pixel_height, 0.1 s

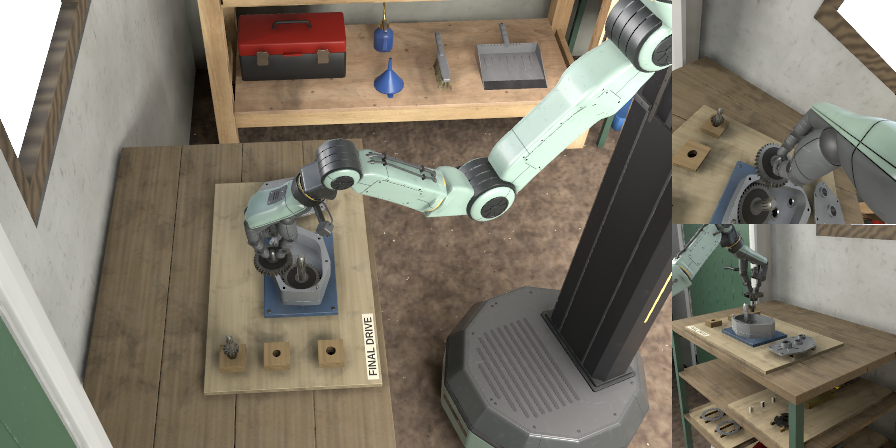R -120 1197 935, 0 100 -1, -99 0 12, 0, tips 19 43 149, 22 70 150, 8 54 76, -14 51 68. Camera 1371, 0 77 64, 100 0 0

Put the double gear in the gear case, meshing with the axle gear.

R277230174501500501500t504518494i503483494m500499500r500501499
